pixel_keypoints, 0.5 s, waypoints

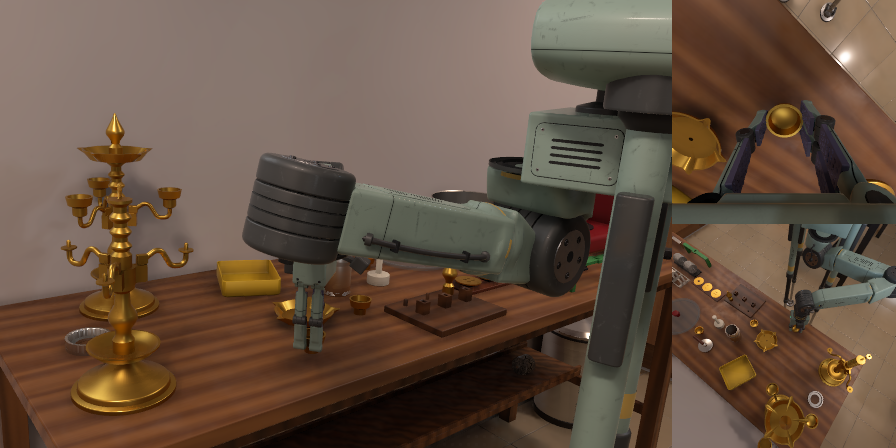R -38 176 1026, -5 97 24, -21 23 -95, 40. Base. Camera 467, 6 -97 -24

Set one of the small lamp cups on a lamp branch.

R411461380409573380410590388 B500500500
